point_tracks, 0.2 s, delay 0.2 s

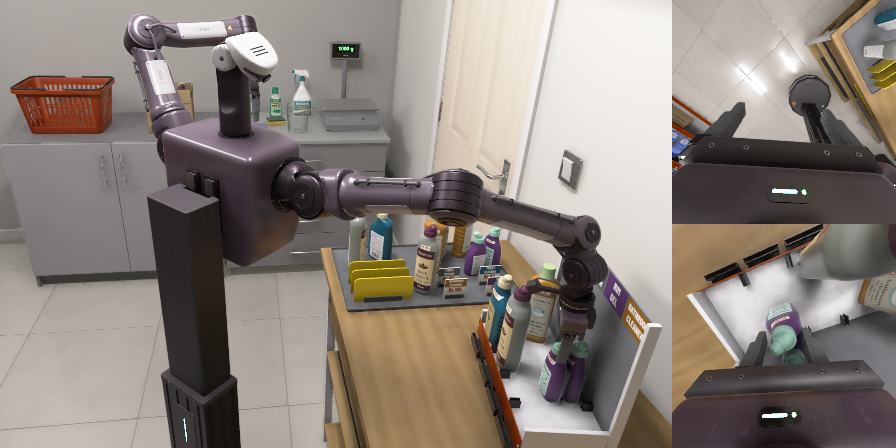R 495 274 1204, -2 87 50, 29 -47 84, 49. L -295 -347 1720, -3 89 45, 80 30 -53, 110. Base. Camera 959, 3 -89 -45
0: (573.1, 304.2, 1.145)
1: (561.1, 358.3, 1.175)
2: (559.3, 337.4, 1.233)
10: (239.6, 74.0, 1.666)
11: (256.1, 116.8, 1.686)
12: (227.0, 108.8, 1.754)
base: (0.000, 0.000, 0.000)

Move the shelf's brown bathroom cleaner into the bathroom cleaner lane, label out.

0: (574.7, 298.0, 1.138)
1: (562.7, 352.6, 1.168)
2: (560.8, 332.0, 1.226)
10: (239.5, 73.9, 1.665)
11: (256.1, 116.7, 1.685)
12: (227.0, 108.8, 1.754)
